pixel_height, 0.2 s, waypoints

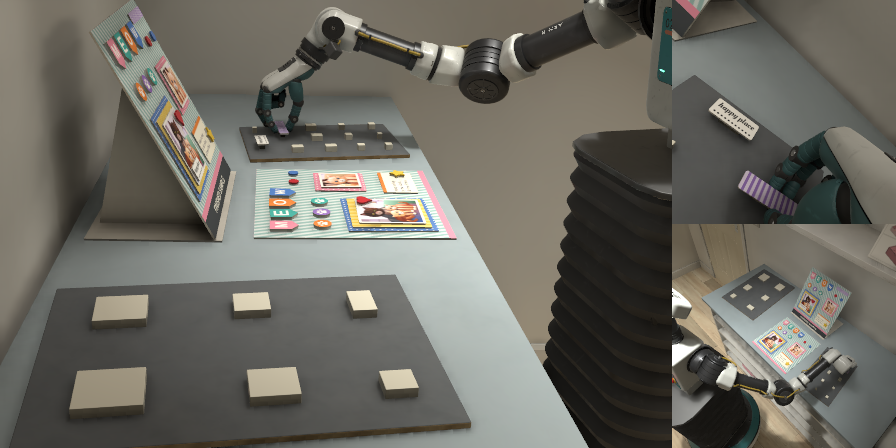R -95 479 1634, 0 100 0, -98 0 -20, 14, tips 15 31 124, 23 60 125, 6 61 125, -10 40 64, -21 39 57. Base. Camera 506, 1 39 92, 100 -4 0

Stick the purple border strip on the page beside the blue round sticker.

R280120037500500500486t501506499i499495498m500497499r500500497l501500498 B500500500
